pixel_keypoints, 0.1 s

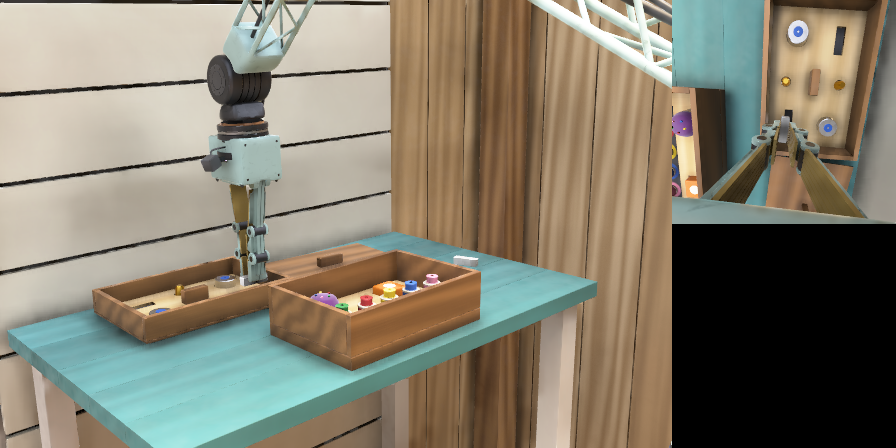R -152 78 1406, 4 97 23, -60 -16 79, 15. Base. Camera 484, -2 -97 -24

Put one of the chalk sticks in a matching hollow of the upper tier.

R408480501414577507408573498 B500500500
